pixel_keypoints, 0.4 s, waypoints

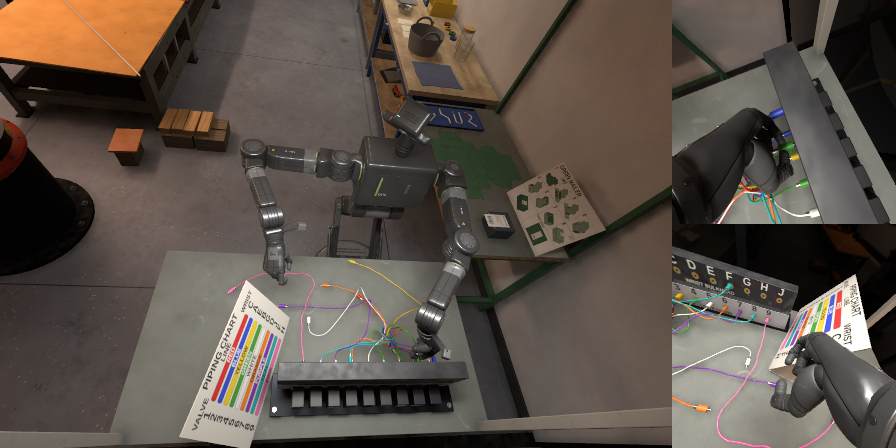R -168 178 1077, 21 60 77, -14 80 -58, 14, tips 18 27 106, 17 68 107, 7 43 74, -10 40 66, -21 40 59. L 269 454 1038, -50 74 45, -82 -24 -52, 1, tips 16 -35 105, 18 -57 108, 7 -45 63, -10 -43 55, -22 -42 50. Base. Camera 2057, 15 -56 -81

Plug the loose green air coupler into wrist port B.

R439548500453568500450581500i500500500m500500500r500500500l500500500 L602671494578702496580702491t503485491i503516490m500500500r500500500l500500500 B500500500
